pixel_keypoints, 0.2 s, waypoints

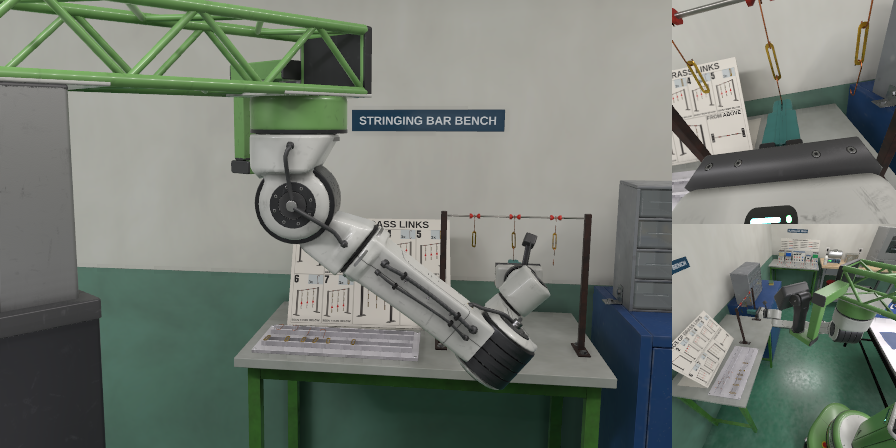R 407 98 1557, 15 -15 98, 99 2 -15, 0. Base. Camera 1337, 0 -99 -14

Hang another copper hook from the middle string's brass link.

R681580500667562501682562499 B500500500
